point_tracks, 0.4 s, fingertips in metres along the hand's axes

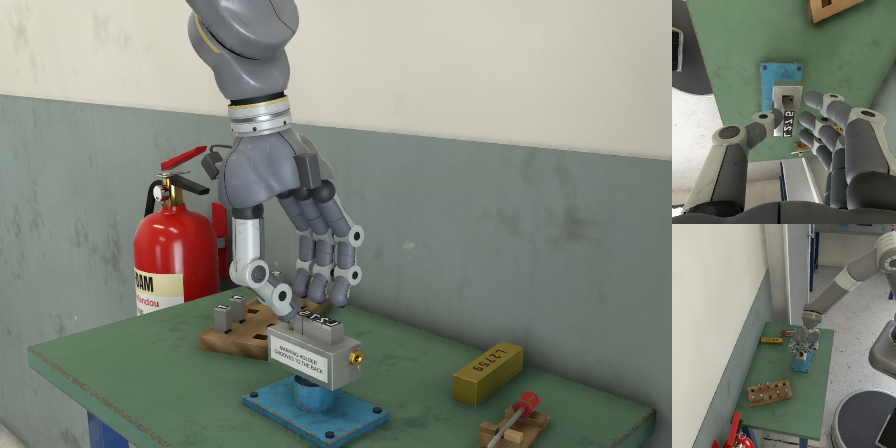R -44 74 738, 16 95 28, 70 -30 65, 21, tips 0 -13 177, 30 34 178, 0 31 178, -30 34 178. Camera 377, 0 -97 -23
0: (272.4, 182.8, 0.705)
1: (278.2, 300.9, 0.725)
2: (307.3, 286.4, 0.752)
3 thumb: (0.000, -0.013, 0.177)
4 index: (0.030, 0.034, 0.178)
5 middle: (0.000, 0.031, 0.178)
6 ring: (-0.030, 0.034, 0.178)

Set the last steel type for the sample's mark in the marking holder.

0: (268.4, 162.9, 0.780)
1: (269.6, 270.4, 0.801)
2: (303.2, 261.1, 0.816)
3 thumb: (0.000, -0.012, 0.176)
4 index: (0.030, 0.035, 0.178)
6 ring: (-0.030, 0.035, 0.178)
